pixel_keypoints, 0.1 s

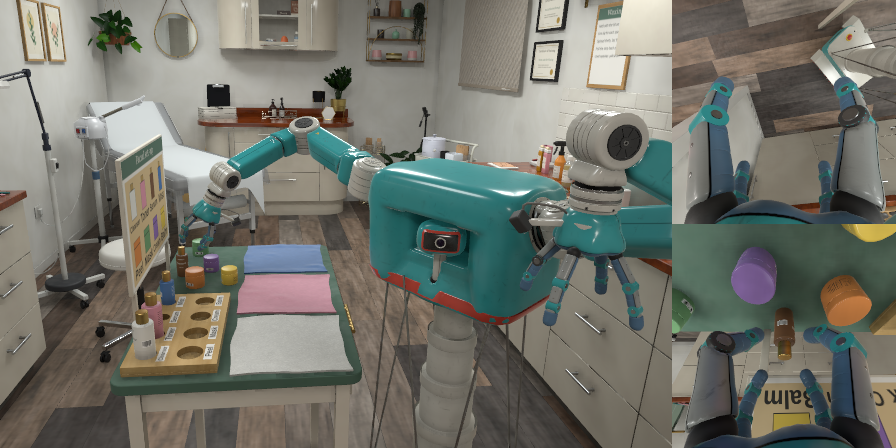R -418 47 1534, -48 86 19, -52 -11 -85, 60, tips 0 -37 123, 37 0 123, 0 36 123, -37 0 123. L 318 102 690, -2 96 29, -66 -24 71, 126, tips 0 73 123, 73 0 123, 0 -73 123, -73 0 123. Base. Camera 1426, 2 -96 -29

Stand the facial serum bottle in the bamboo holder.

R374473501368527503345524498t500501500i500500500m500500500r500500500 L754483500 B500500500
